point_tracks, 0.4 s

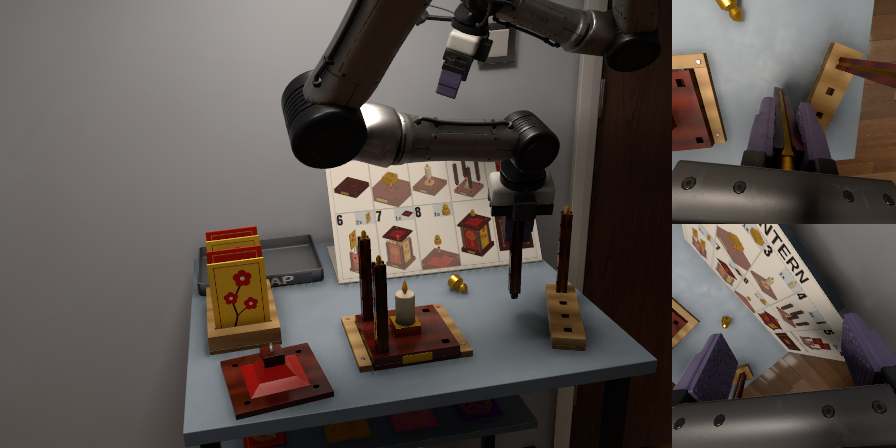R 226 -276 1286, -19 80 57, 34 -49 80, 94. L 300 9 1109, 8 77 63, 100 -3 -9, 18. Base. Camera 593, -6 -93 -36
0: (471.1, 19.4, 1.217)
1: (445.7, 89.6, 1.240)
2: (457.7, 70.9, 1.331)
10: (522.4, 169.6, 1.033)
11: (526.9, 228.4, 1.107)
12: (503.7, 229.0, 1.111)
base: (0.000, 0.000, 0.000)

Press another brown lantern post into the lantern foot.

0: (471.0, 19.6, 1.217)
1: (445.6, 89.8, 1.240)
2: (457.7, 71.1, 1.331)
10: (464.3, 176.5, 1.033)
11: (463.6, 234.8, 1.110)
12: (451.8, 235.8, 1.109)
